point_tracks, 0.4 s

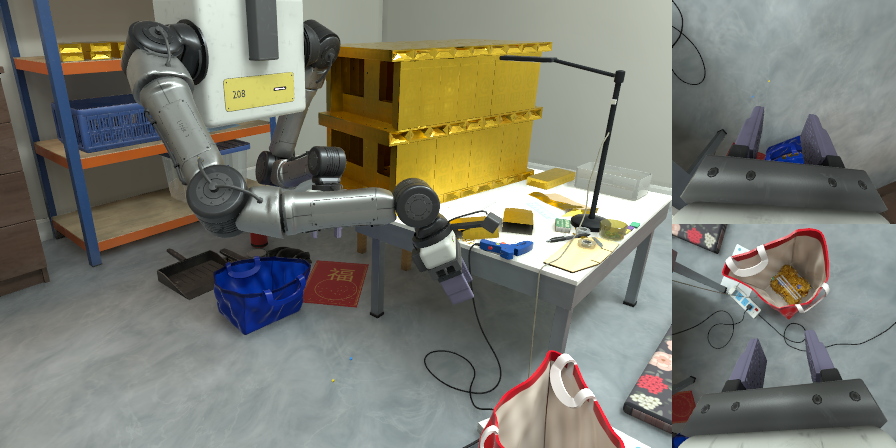R 217 109 881, 49 84 23, -20 37 -91, 49. L -25 21 1232, -2 100 10, -98 0 -20, 47. Base. Camera 936, -1 -93 -38
0: (428.3, 227.8, 0.853)
1: (458.7, 275.9, 0.912)
2: (459.6, 295.0, 0.849)
10: (325.4, 182.5, 1.220)
11: (311.1, 231.7, 1.225)
12: (338.2, 231.5, 1.239)
base: (0.000, 0.000, 0.000)

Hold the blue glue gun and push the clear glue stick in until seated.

0: (428.4, 227.8, 0.853)
1: (458.7, 275.9, 0.912)
2: (459.7, 295.0, 0.850)
10: (325.4, 182.5, 1.221)
11: (311.2, 231.7, 1.225)
12: (338.2, 231.5, 1.239)
base: (0.000, -0.004, 0.135)
